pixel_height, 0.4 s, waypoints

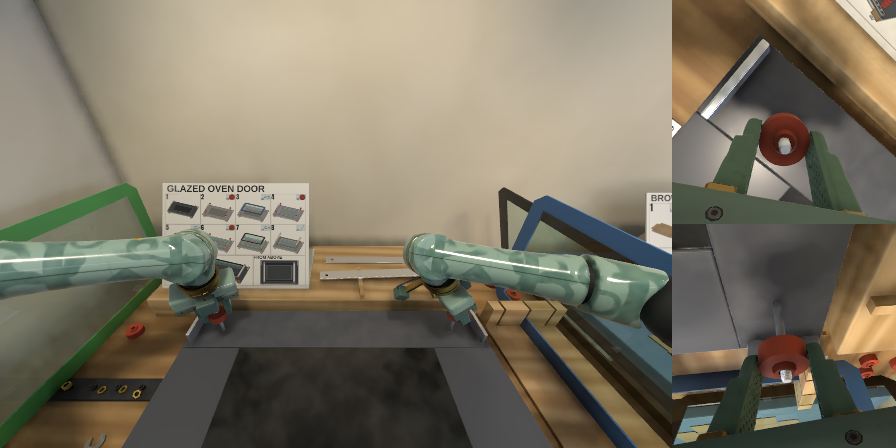R 274 425 342, 52 85 11, -22 0 98, 37. L -272 433 343, -12 97 22, 88 0 47, 36. Base. Head 0 30. Camera 545, 0 50 87, 100 0 0

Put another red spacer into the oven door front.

R450323073500500500495 L221324070500500500495 B500500500
